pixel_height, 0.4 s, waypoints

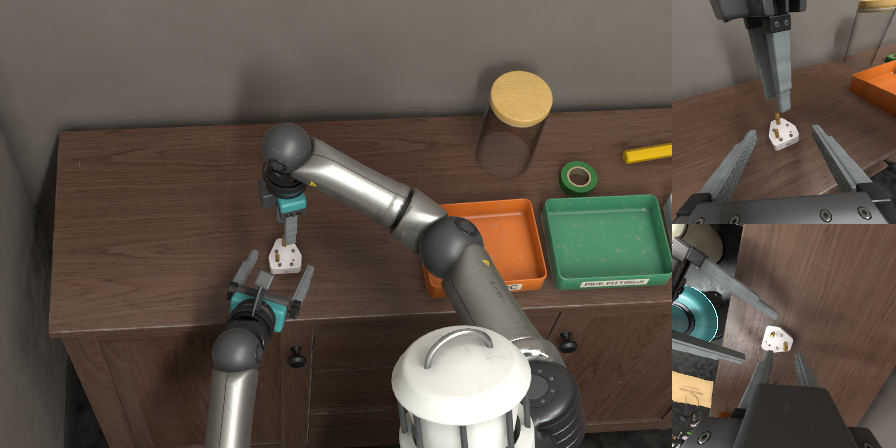R -16 1547 854, 0 100 0, -28 0 96, 30. L -24 1574 798, 24 47 85, 96 0 -28, 80. Camera 1631, 4 87 49, 100 -4 0

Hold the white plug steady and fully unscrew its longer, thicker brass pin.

R284238041500500500489 L284259016500499500488
